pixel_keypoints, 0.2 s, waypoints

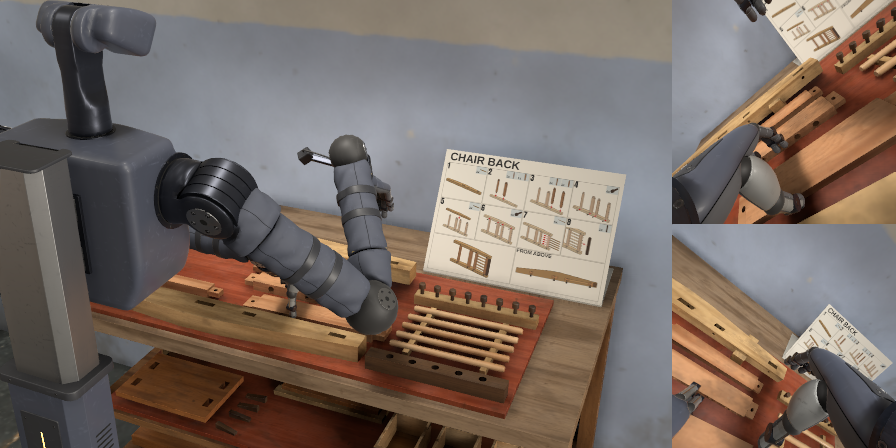R 54 -2 1783, 1 90 43, 41 -40 82, 96, tips 15 -12 123, 21 106 124, 4 106 125, -13 107 122, -28 104 102. L -74 166 1832, 5 86 52, -40 49 -77, 69, tips 15 -4 125, 24 -88 125, 6 -89 125, -10 -40 66, -21 -39 60. Base. Camera 1000, -1 -90 -43

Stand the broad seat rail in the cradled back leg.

Rt500500500 L462544501459629500475599498t500500499i500500500m500500500r499500500l500501500 B500500500
